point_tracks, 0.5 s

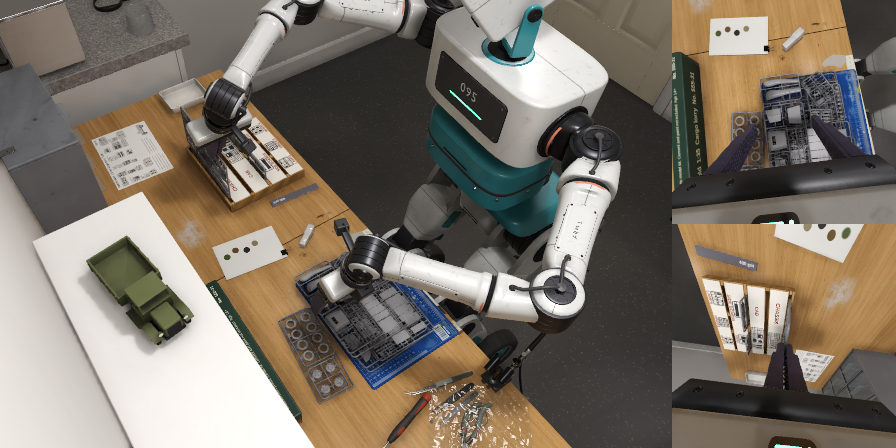R -279 -167 1345, -27 26 93, -81 45 -37, 3. L 6 147 1224, -19 35 92, 83 -44 34, 101. Base. Camera 1127, 2 -61 -79
0: (217.6, 128.5, 1.234)
1: (217.6, 148.1, 1.350)
2: (208.6, 152.2, 1.341)
10: (350.2, 278.1, 1.114)
11: (361.5, 279.7, 1.244)
12: (313.3, 307.7, 1.203)
base: (0.000, 0.000, 0.000)

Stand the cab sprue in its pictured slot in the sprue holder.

0: (218.6, 130.5, 1.239)
1: (217.7, 150.5, 1.354)
2: (210.0, 154.0, 1.346)
10: (350.7, 280.4, 1.120)
11: (361.4, 281.5, 1.251)
12: (313.5, 309.4, 1.209)
